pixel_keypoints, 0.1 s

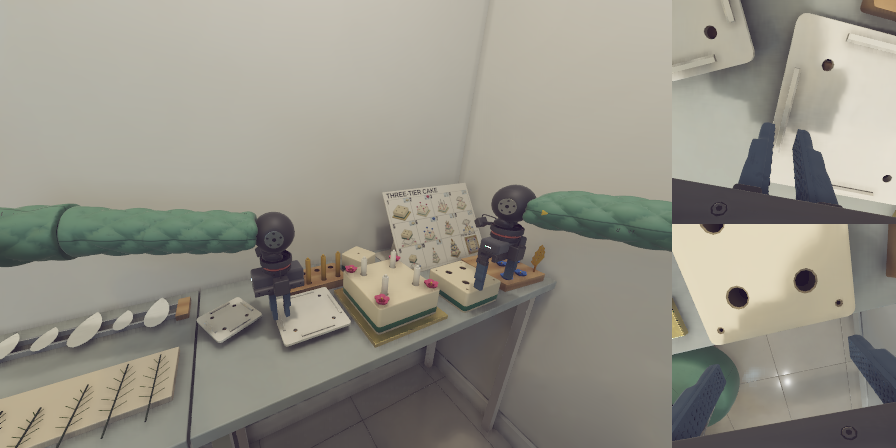R 419 147 660, 0 94 35, 91 -15 39, 108. L -133 213 602, 0 94 35, 91 -14 39, 18. Base. Head 4 20. Camera 468, 0 -94 -35

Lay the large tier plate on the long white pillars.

R666519500 L440574510452633509437640509 B500500500
